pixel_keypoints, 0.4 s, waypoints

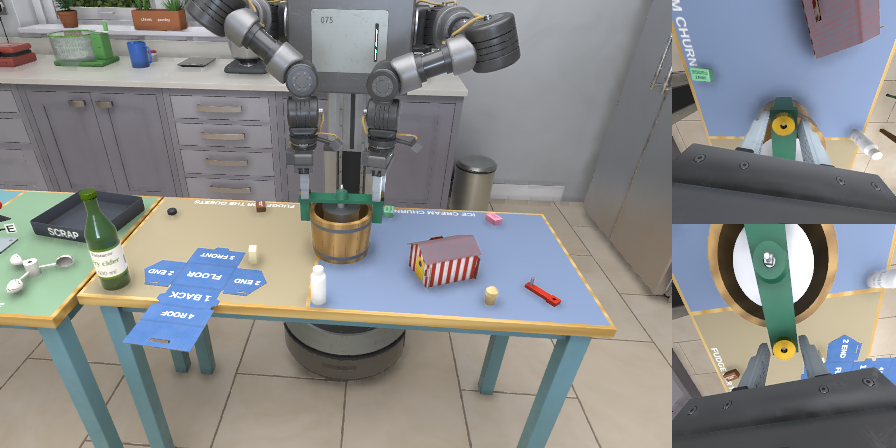R -80 -89 1149, -1 86 52, 2 52 -86, 41. L 111 -82 1139, -1 86 52, -29 49 -82, 41. Base. Camera 702, 1 -85 -52

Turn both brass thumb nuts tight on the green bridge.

R467383500460443492477453508 L544387499549458502535445497 B500500500
